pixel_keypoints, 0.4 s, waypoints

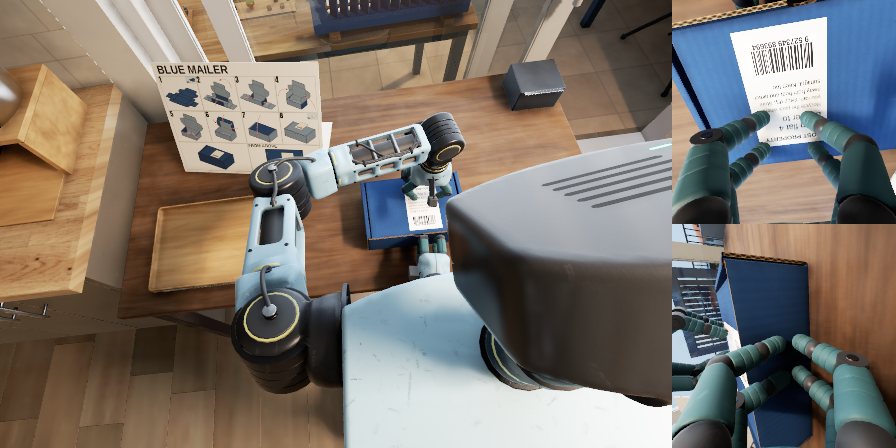R 222 44 849, 11 -59 80, 5 81 59, 5, tips 19 -6 126, 19 16 131, -19 16 131, -19 -1 123. L 212 -81 848, 10 34 94, -99 -5 12, 28, tips 19 23 130, 19 -21 130, -19 -22 130, -19 34 132. Base. Camera 859, -10 -40 -91

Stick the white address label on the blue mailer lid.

R596571511592507502589530516t499477508i500501499m500500500r500467512 L596436489581472488596473489t500493498i500511497m500510497r500476494 B500500500
